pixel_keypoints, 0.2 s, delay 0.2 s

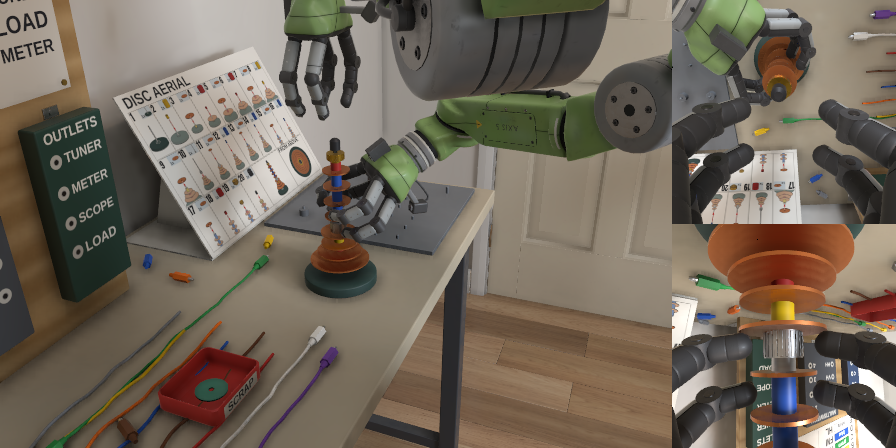R -10 -5 958, -78 62 -2, 34 40 -85, 37, tips 18 -27 131, 18 27 131, -18 27 130, -18 -27 131. L -18 -167 885, 4 90 44, -49 40 -77, 45, tips 19 31 146, 18 -30 146, -18 -30 146, -18 30 146. Base. Camera 520, -4 -90 -44

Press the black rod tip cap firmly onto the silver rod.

R584408511t500500500i500500500m500500500r500499500 L489132417479285415508266427t500503499i500496500m500496500r500504500 B500500500
